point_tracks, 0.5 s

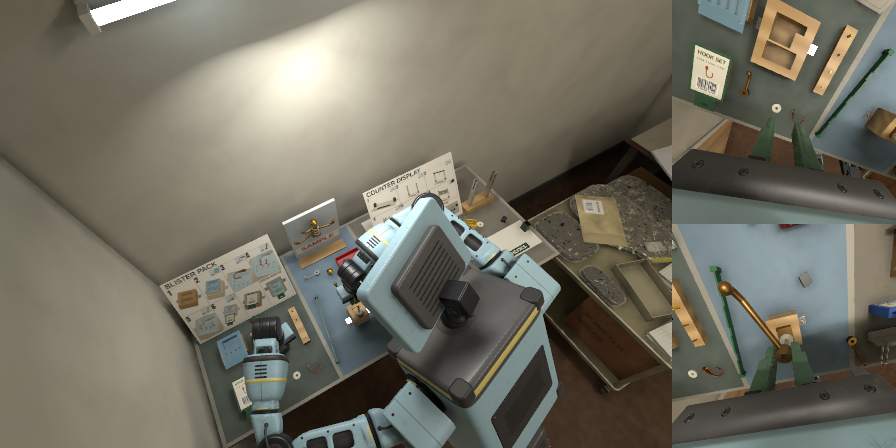R 70 272 1314, 10 55 83, 88 -43 19, 21. L -175 414 1204, 9 56 82, 79 -54 28, 24. Base. Camera 1394, -11 -56 -82
0: (352.5, 284.7, 1.215)
1: (349.5, 301.2, 1.310)
2: (359.3, 295.9, 1.318)
10: (273.4, 337.7, 1.105)
11: (287.4, 344.6, 1.210)
12: (276.3, 353.0, 1.198)
base: (0.000, 0.000, 0.000)

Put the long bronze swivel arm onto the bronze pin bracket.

0: (353.8, 287.0, 1.213)
1: (353.1, 302.0, 1.311)
2: (358.0, 299.3, 1.315)
